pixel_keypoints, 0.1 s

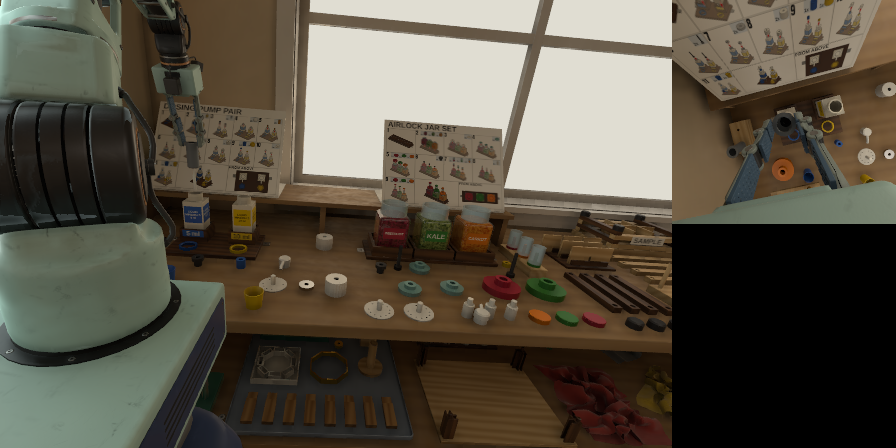R -397 -236 898, -7 79 61, 100 6 5, 37. Base. Camera 1289, 8 -93 -35

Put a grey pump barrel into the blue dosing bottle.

R347314506346379506365381506 B500500500
